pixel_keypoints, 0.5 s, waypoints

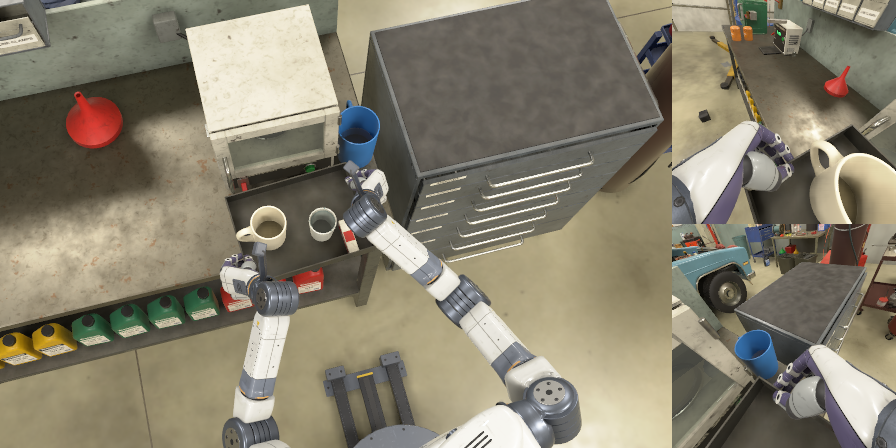R 40 -108 1704, -51 -16 84, 80 -44 40, 0, tips 16 38 124, 21 51 126, 4 51 125, -13 48 122, -27 49 109. L -208 81 1627, 8 -35 93, 98 -14 -14, 0, tips 16 -43 123, 23 -56 124, 5 -56 125, -12 -54 121, -27 -54 109. Base. Camera 1794, 3 -34 -94

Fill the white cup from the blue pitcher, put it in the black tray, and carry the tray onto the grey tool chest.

R544440499512435498519429499t504533483i497477488m500496498r502496498l500500500 L397586498414551498403554499t505471485i498515493m500511495r501506497l500500500 B483505328
